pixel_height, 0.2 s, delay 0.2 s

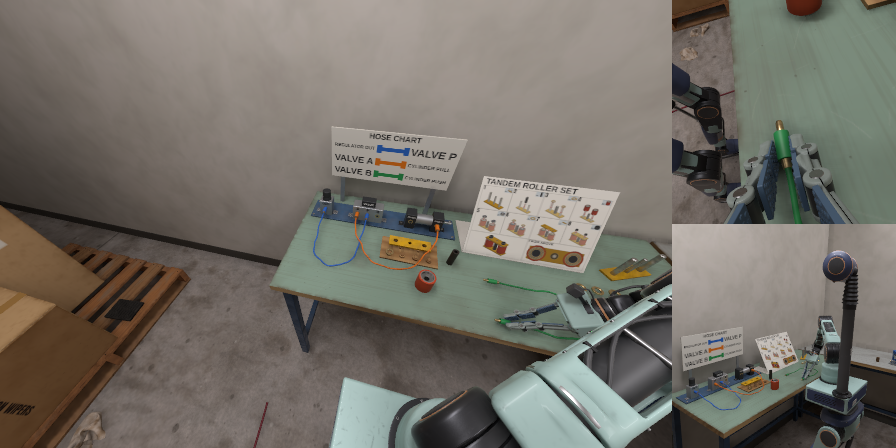R 538 687 275, -67 73 16, 23 0 97, 14. Base. Head 14 45. Camera 717, 0 70 71, 100 0 0

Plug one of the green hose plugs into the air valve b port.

R523311084500507501486 B500500500 E500500
